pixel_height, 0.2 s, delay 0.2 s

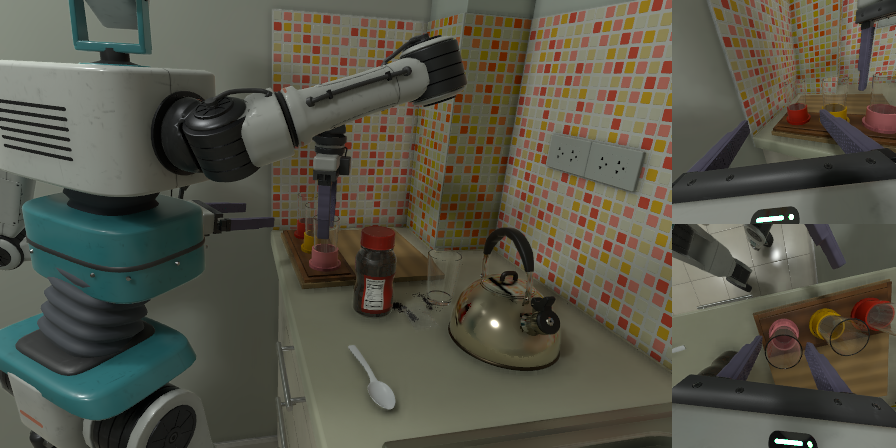R -6 317 932, 0 100 0, 13 0 99, 78. L -189 338 1064, 76 13 63, 64 1 -77, 128. Base. Camera 437, 2 32 95, 100 -5 0

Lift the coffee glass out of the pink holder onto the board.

R327217141500505500478 L254213099 B500500500
